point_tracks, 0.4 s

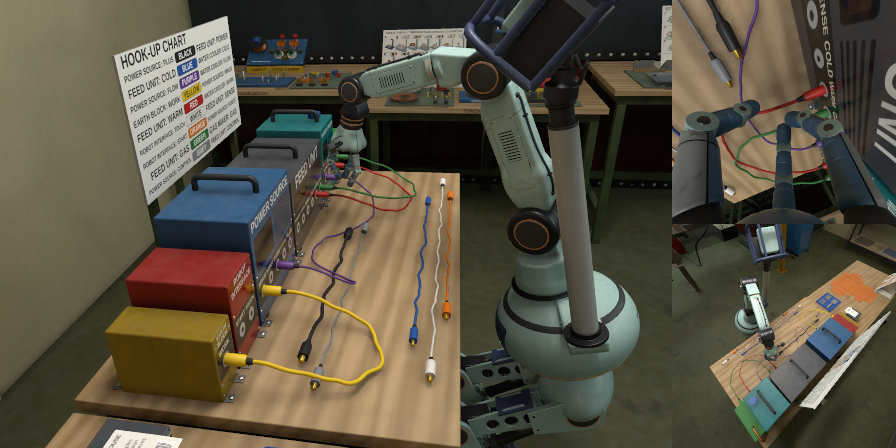R 21 -136 1535, -13 82 55, -48 -54 69, 23, tips 0 -39 147, 8 5 147, -8 5 147. Base. Camera 719, -5 -89 -46
0: (348.6, 134.9, 1.468)
1: (346.2, 177.8, 1.520)
2: (338.7, 170.4, 1.550)
3: (0.000, -0.039, 0.147)
4: (0.008, 0.005, 0.147)
5: (-0.008, 0.005, 0.147)
base: (0.000, 0.000, 0.000)

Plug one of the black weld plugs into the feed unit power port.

0: (343.7, 143.6, 1.435)
1: (347.3, 185.6, 1.495)
2: (336.1, 179.1, 1.519)
4: (0.009, 0.005, 0.147)
5: (-0.009, 0.005, 0.147)
